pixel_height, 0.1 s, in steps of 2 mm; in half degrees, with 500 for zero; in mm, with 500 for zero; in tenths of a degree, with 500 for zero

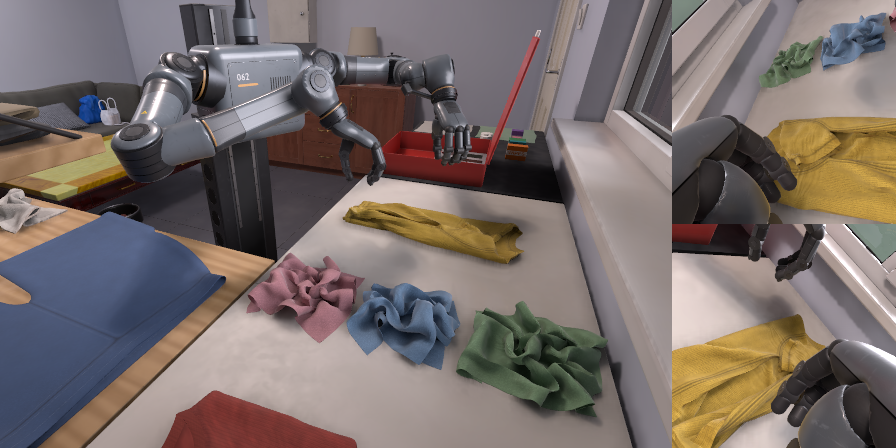R 56 298 800, -1 100 -4, 100 1 -7, 30, tips 17 24 123, 26 70 125, 6 70 124, -15 71 121. L 273 286 904, -1 100 -1, -26 0 96, 30, tips 17 -24 124, 26 -70 124, 6 -70 125, -15 -70 121. Base. Camera 1199, 0 47 88, 100 0 0

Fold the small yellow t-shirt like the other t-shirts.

R359174454505494499501t500500500i500500500m500499500r500500500 L438151461500488501501t500500500i500500500m500500500r500500500 B500500500
